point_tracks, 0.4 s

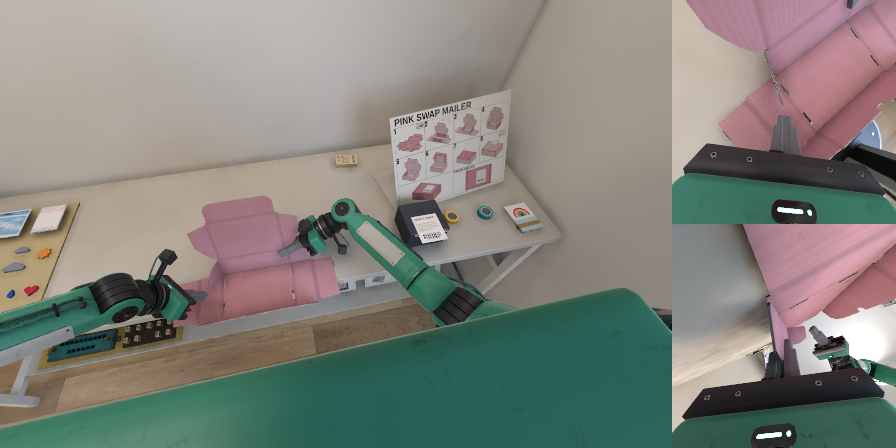R -149 77 802, -86 49 15, 20 58 -79, 2. L -343 183 722, 30 22 93, 80 47 -37, 0. Base. Head -12 55. Camera 1547, 0 -57 -82
0: (318.2, 229.5, 0.784)
1: (281.7, 247.8, 0.810)
2: (282.1, 253.0, 0.793)
10: (158.0, 296.0, 0.611)
11: (201.9, 297.4, 0.719)
12: (197.0, 292.9, 0.726)
base: (0.000, 0.000, 0.000)
head: (-0.209, 0.959)

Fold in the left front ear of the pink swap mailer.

0: (318.4, 230.2, 0.786)
1: (282.0, 248.5, 0.812)
2: (282.4, 253.2, 0.796)
10: (133.8, 337.5, 0.578)
11: (182.9, 328.9, 0.689)
12: (178.3, 323.0, 0.695)
